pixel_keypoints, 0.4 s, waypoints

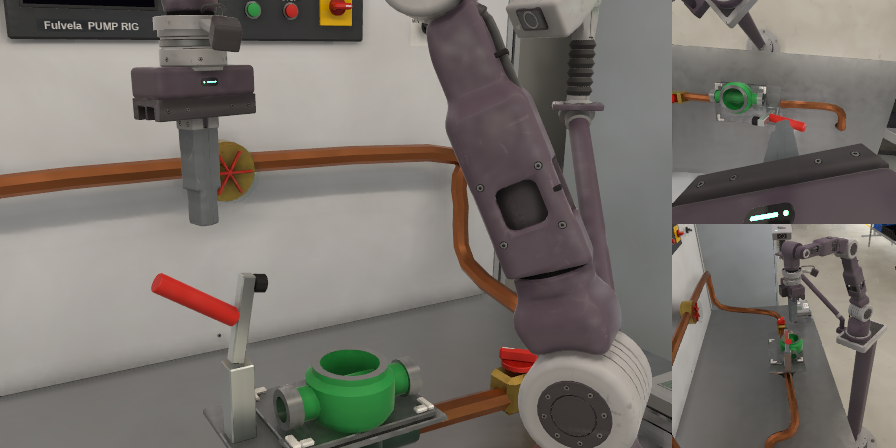R -134 -12 685, 1 97 25, -70 19 -69, 0. Camera 1370, 0 -97 -25

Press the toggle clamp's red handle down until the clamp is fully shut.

R274377483294553482273558486
